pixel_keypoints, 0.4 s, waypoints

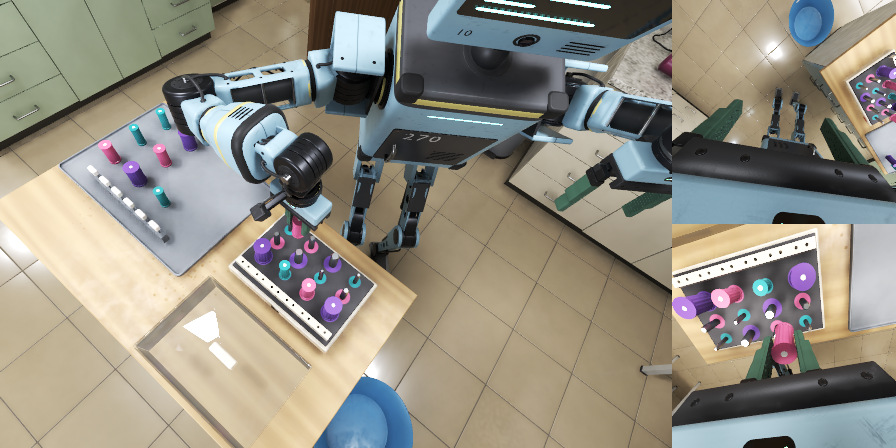R -78 0 715, -13 46 88, -77 -60 20, 29. L 417 -30 542, -13 46 88, -99 -7 -11, 110. Base. Camera 1692, 13 -46 -88

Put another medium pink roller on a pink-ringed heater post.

R522546456519589463503571461 L835400501722466501796475501
